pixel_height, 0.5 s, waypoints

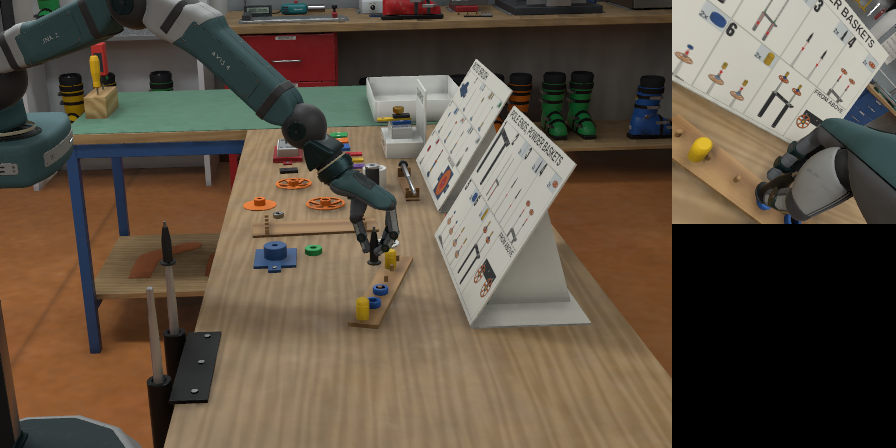R 54 546 1444, 1 100 0, 95 -1 -32, 7, tips 15 34 125, 24 56 126, 7 56 125. Base. Camera 631, -1 33 94, 100 2 0

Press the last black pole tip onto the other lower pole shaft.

R326242124500518501493t501512496i498493497m499495498 B500500500
